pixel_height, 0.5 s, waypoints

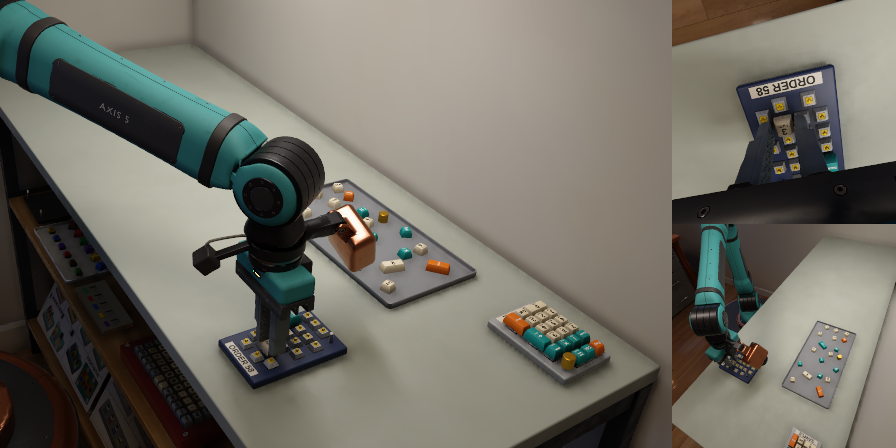R -31 619 755, 0 100 0, -56 0 83, 22. Camera 658, 4 51 86, 100 -8 0

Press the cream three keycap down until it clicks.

R270330051500500500500
